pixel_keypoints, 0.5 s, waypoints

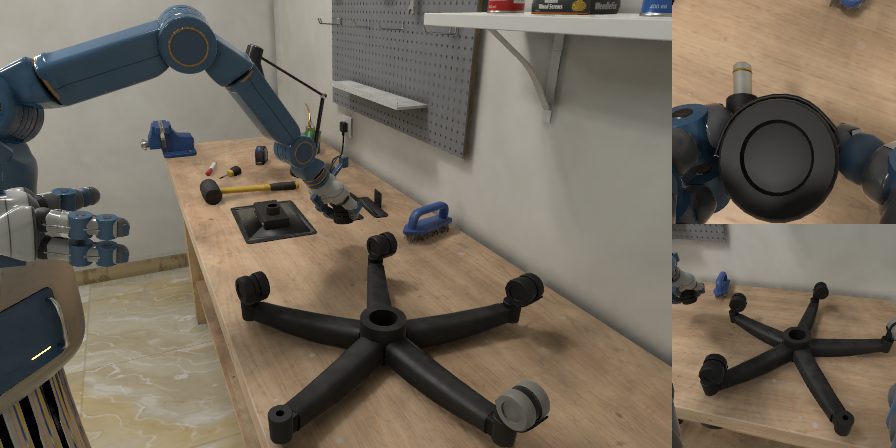R -277 -8 581, 81 -7 58, 56 37 -74, 115, tips 0 -72 116, 15 70 117, -15 70 117. L 18 -34 1222, 48 57 66, 69 21 -69, 41, tips 0 31 114, 16 -33 117, -16 -32 117. Camera 1447, -1 -92 -40

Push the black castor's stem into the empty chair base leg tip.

R137501499 L473408374509476363491481354t500476486i499525489m503523489
